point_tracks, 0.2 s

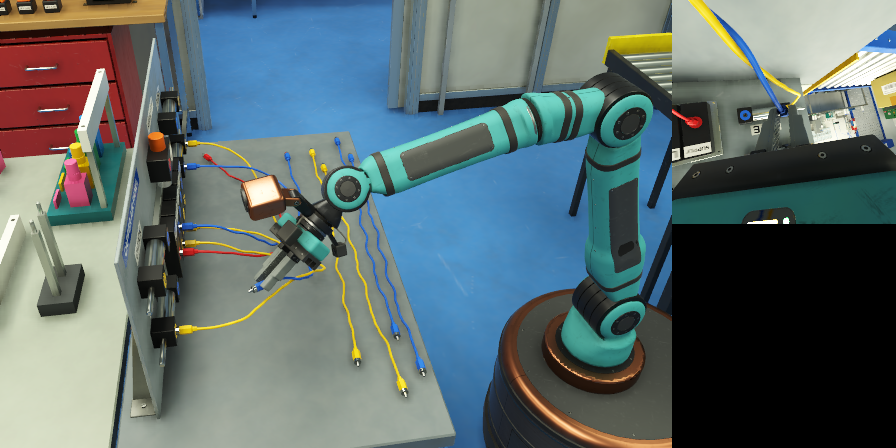R -130 103 1185, -66 75 -3, 58 49 -65, 14. Camera 1803, 0 -79 -61
0: (307.2, 230.0, 1.189)
1: (259.3, 274.2, 1.196)
2: (268.7, 284.2, 1.174)

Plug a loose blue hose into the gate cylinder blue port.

0: (298.3, 228.8, 1.183)
1: (248.3, 268.2, 1.200)
2: (251.7, 274.8, 1.186)
